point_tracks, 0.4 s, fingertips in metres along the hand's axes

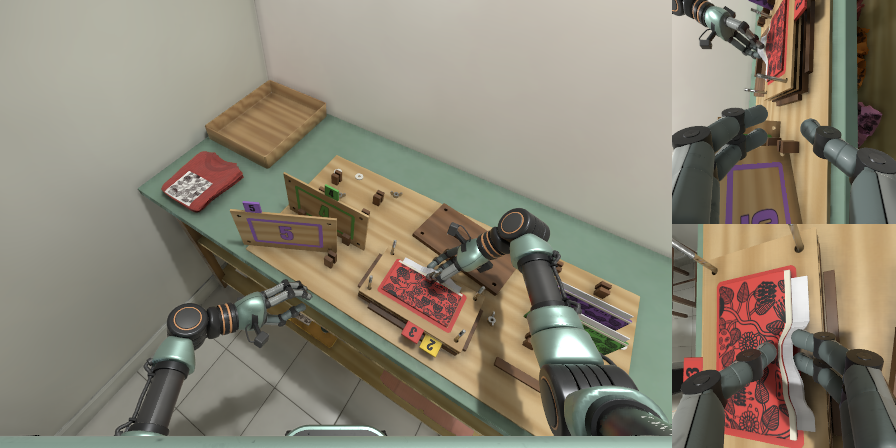R 242 120 818, -55 46 70, 52 -46 71, 13, tips 0 -15 145, 12 15 147, -12 15 147. L -77 171 737, 85 -10 52, -23 81 53, 29, tips 0 23 145, 12 -22 146, -12 -22 146. Base. Head 0 54. Camera 1641, 0 -58 -81
0: (473.7, 252.1, 0.734)
1: (430.8, 275.3, 0.807)
2: (435.0, 267.7, 0.830)
3 thumb: (0.000, -0.015, 0.145)
4 index: (0.012, 0.015, 0.147)
5 middle: (-0.012, 0.015, 0.147)
10: (247.1, 312.5, 0.675)
11: (298.5, 307.1, 0.750)
12: (302.3, 292.0, 0.724)
13 thumb: (0.000, 0.023, 0.145)
14 index: (0.012, -0.022, 0.146)
15 middle: (-0.012, -0.022, 0.146)
base: (0.000, 0.000, 0.000)
head: (0.000, 0.949)

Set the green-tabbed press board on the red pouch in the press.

0: (477.1, 245.4, 0.730)
1: (434.1, 269.4, 0.804)
2: (438.3, 261.6, 0.827)
3 thumb: (0.000, -0.016, 0.145)
5 middle: (-0.012, 0.015, 0.146)
13 thumb: (0.000, 0.024, 0.145)
